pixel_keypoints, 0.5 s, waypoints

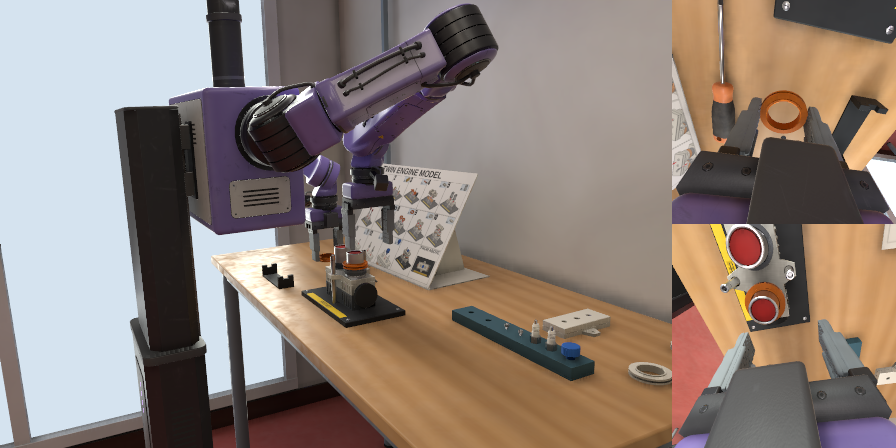R 69 34 1159, 4 98 20, 90 -12 41, 78. L -23 78 1426, 5 98 19, -91 12 -41, 53. Base. Camera 416, -4 -98 -19

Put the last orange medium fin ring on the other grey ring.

R602459405581557405623546409 L498430405487508408512503407 B500500500
